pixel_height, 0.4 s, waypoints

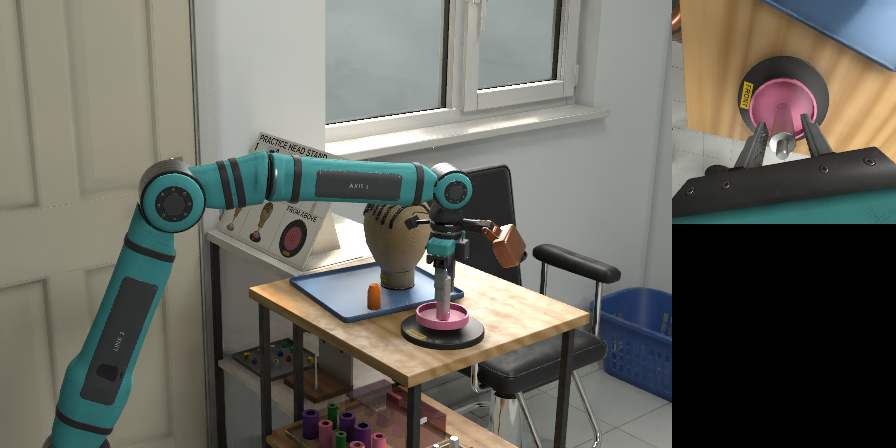R 227 722 1854, 0 100 0, 42 0 91, 46. Camera 817, 0 30 95, 100 0 0

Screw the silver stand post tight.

R443290095501378500500
